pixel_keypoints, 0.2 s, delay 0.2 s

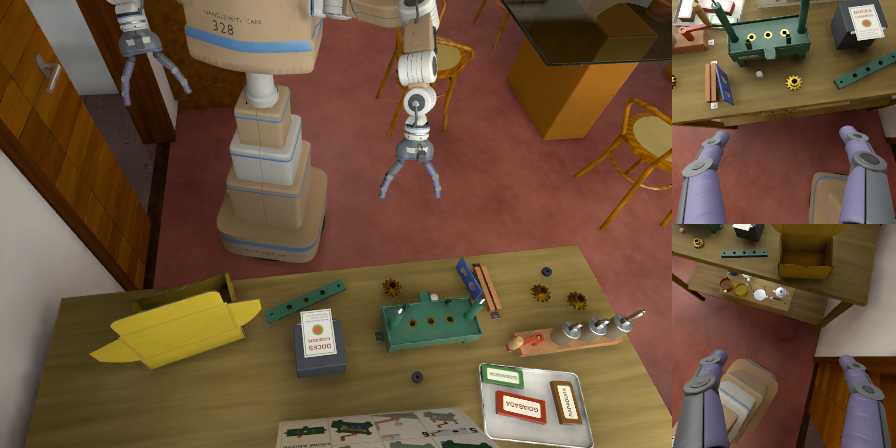R -449 -326 1027, 13 86 49, -93 28 -25, 126, tips 0 -74 146, 0 74 147. L 193 -80 1066, -2 89 46, -100 1 -6, 126, tips 0 74 146, 0 -73 147. Base. Camera 1047, 5 -56 -82

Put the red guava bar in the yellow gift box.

R304228500 L577386500545453500600452500i500500500 B558603472
